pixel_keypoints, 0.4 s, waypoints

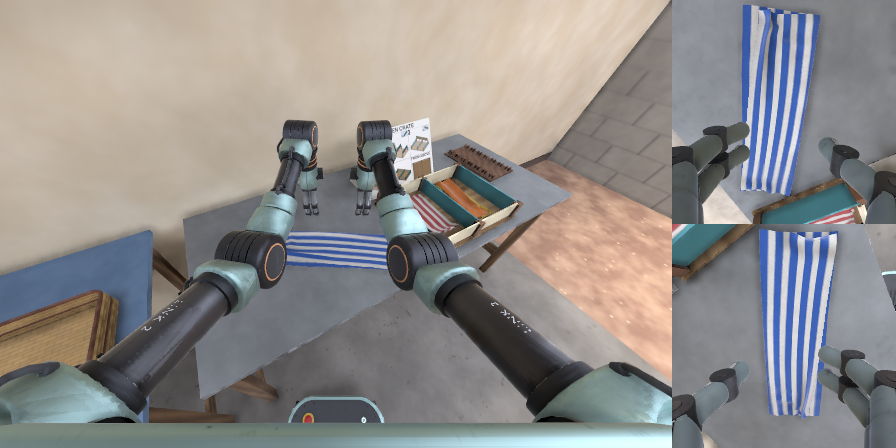R 79 -69 726, -5 62 79, -1 79 -62, 62, tips 0 -40 146, 12 39 146, -12 39 147. L -72 -70 727, 5 62 78, 0 -79 62, 62, tips 0 40 145, 12 -39 146, -12 -39 147. Base. Head 0 48. Camera 742, 0 -67 -74

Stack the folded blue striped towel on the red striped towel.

R529423501523452505524483496t500500500i500500500m500500500 L471423501478451505476483496t500500500i500499500m500499500 B503436558
